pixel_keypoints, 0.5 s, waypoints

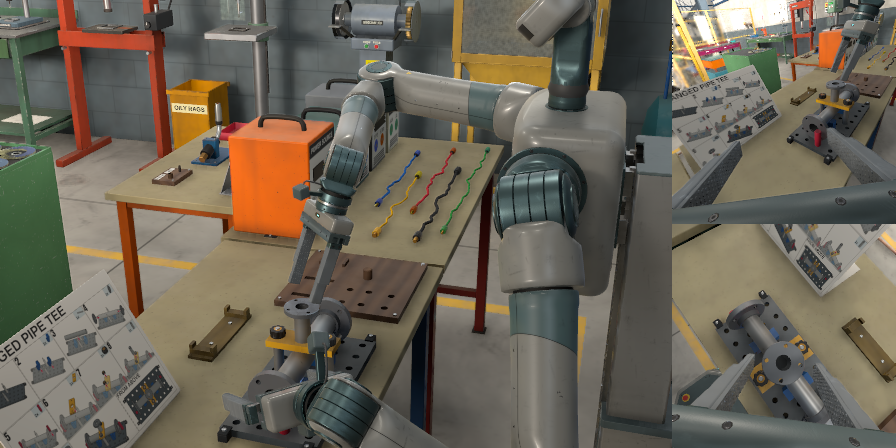R -61 127 1697, -30 93 22, -45 -34 83, 88. L -97 252 1286, -41 7 91, 89 -19 42, 128. Base. Camera 986, -1 -92 -38

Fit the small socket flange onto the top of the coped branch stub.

R502464495501569485469528505 L465759500479726500390765500 B500500500
